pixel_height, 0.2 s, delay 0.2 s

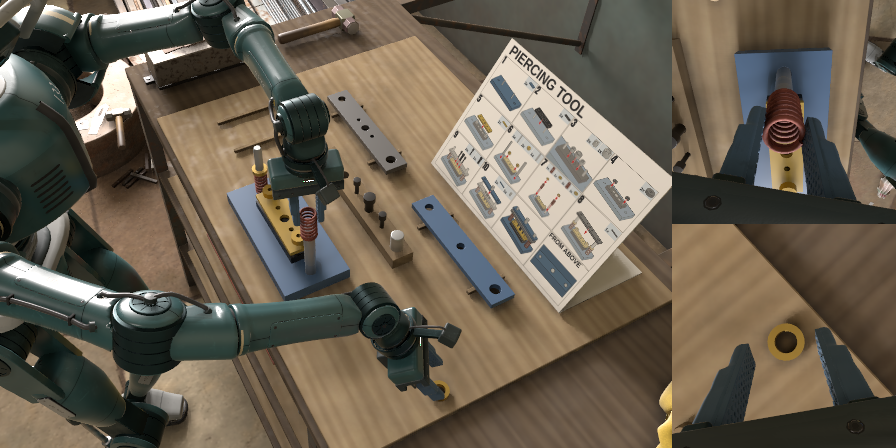R 149 1001 535, 50 87 -3, -5 0 -100, 48. L -51 873 761, 0 100 0, -98 0 -21, 29. Base. Camera 1065, 0 76 65, 100 1 0

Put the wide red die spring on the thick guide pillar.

R436381047 L309233145500500500471 B500500500
